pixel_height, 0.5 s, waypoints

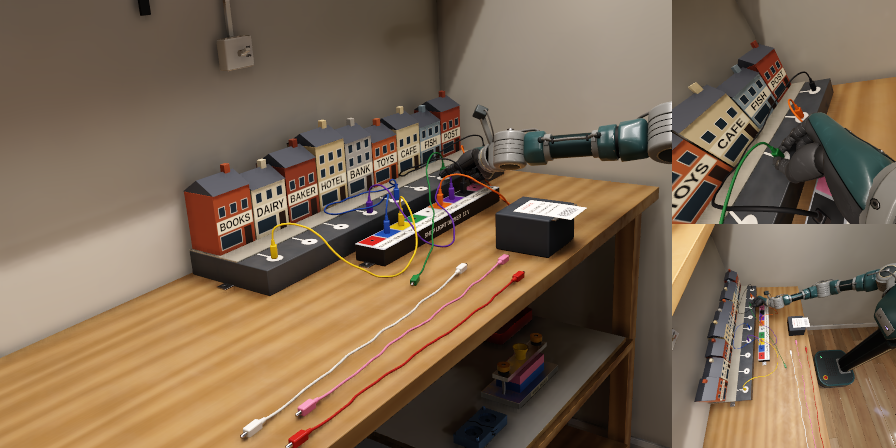R 221 486 1749, -80 47 38, 46 6 88, 0, tips 17 38 124, 16 58 126, 7 45 62, -10 43 56, -22 42 51. Base. Camera 550, -3 32 95, 100 8 0

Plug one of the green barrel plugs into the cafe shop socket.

R446176053499499501500t502533483i507465481m500500500r500500500l501500501
